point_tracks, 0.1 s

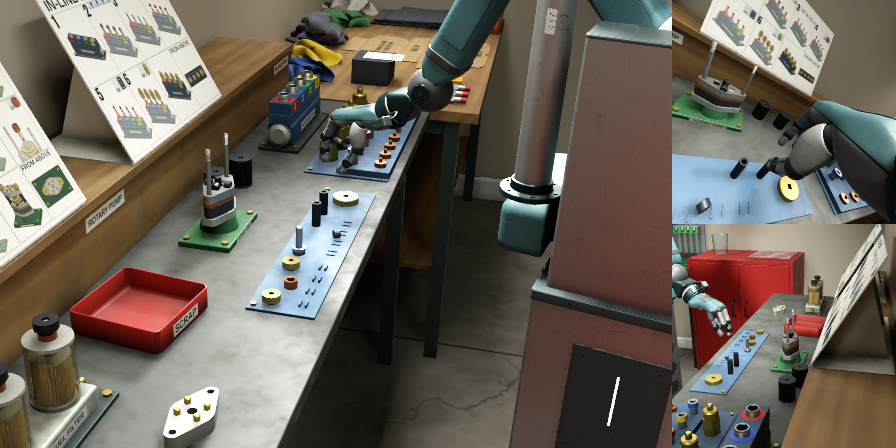R -3 -115 1532, -35 82 45, -69 -55 46, 13, tips 15 27 124, 15 67 126, 7 44 74. Base. Camera 1472, 3 -91 -42
0: (357.1, 101.9, 1.477)
1: (339.6, 164.8, 1.524)
2: (327.1, 155.5, 1.540)
3: (0.015, 0.027, 0.124)
4: (0.015, 0.067, 0.126)
5: (0.007, 0.044, 0.074)
base: (0.000, 0.000, 0.000)

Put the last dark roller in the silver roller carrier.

0: (362.4, 114.4, 1.482)
1: (340.0, 177.1, 1.518)
2: (328.8, 167.5, 1.537)
3: (0.016, 0.027, 0.124)
4: (0.015, 0.066, 0.126)
